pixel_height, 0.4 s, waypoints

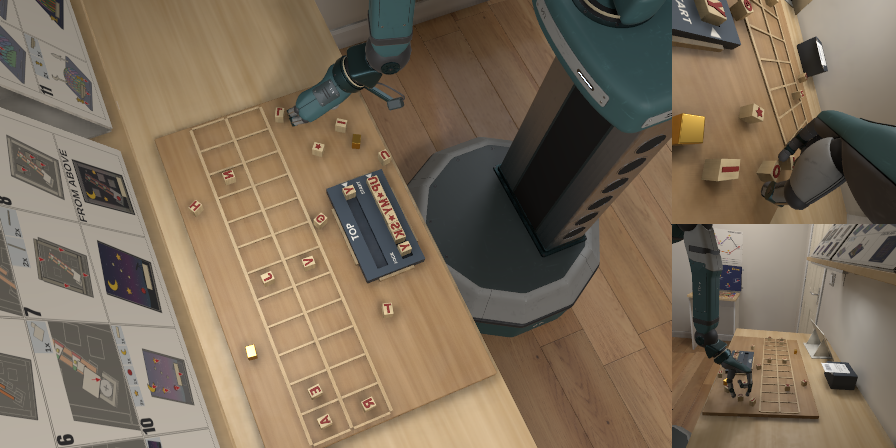R -30 1161 722, -25 90 37, -82 0 -58, 19, tips 15 23 125, 15 71 125, 7 44 74. Base. Camera 1206, 2 92 39, 100 -2 0

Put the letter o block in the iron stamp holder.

R305112043500500500487t500509500i500491500m499500500 B500500500
